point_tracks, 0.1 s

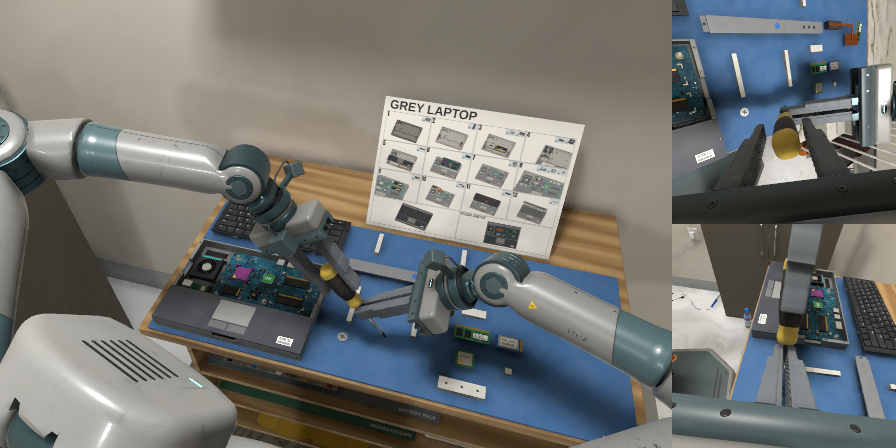R 50 153 906, -76 28 59, 27 -69 67, 5. L 5 104 874, 55 69 48, 79 -24 -56, 52. Base. Camera 1696, 0 -70 -72
0: (420.8, 295.6, 0.835)
1: (361.6, 314.1, 0.897)
2: (364.9, 302.9, 0.914)
10: (297.4, 236.2, 0.816)
11: (354.8, 279.5, 0.853)
12: (321.8, 286.6, 0.894)
base: (0.000, 0.000, 0.000)

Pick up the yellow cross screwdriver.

0: (420.7, 295.6, 0.834)
1: (361.7, 312.9, 0.898)
2: (364.3, 304.0, 0.912)
10: (298.2, 237.3, 0.817)
11: (355.3, 280.7, 0.854)
12: (322.3, 287.6, 0.895)
